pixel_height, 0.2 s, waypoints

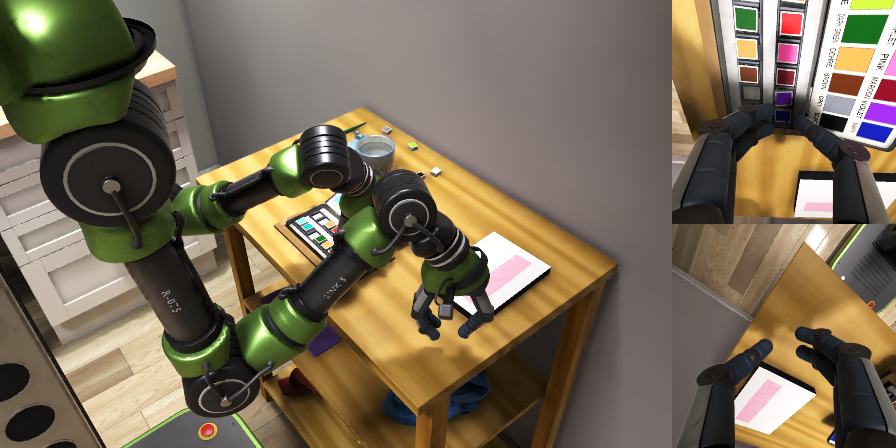R 125 709 588, 0 100 0, -98 0 21, 25, tips 0 -21 145, 12 21 147, -12 20 147. L 9 740 804, 0 100 -1, 81 0 58, 20, tips 0 19 145, 12 -18 146, -12 -17 146. Base. Camera 771, -4 65 76, 100 6 0

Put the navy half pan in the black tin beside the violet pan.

R448326062500498500500t500499500i500500500m500500500 L370235048501499500503t500500500m500496502 B500500500
